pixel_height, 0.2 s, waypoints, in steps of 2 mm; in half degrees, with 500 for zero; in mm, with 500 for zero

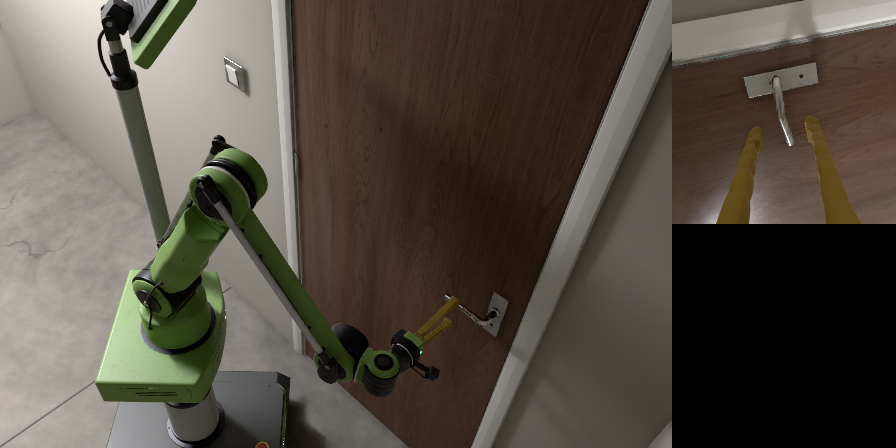R 292 1193 868, 70 10 71, -7 99 -7, 65. Camera 2219, 1 71 70, 100 -1 0

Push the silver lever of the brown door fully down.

R459303511500500500435
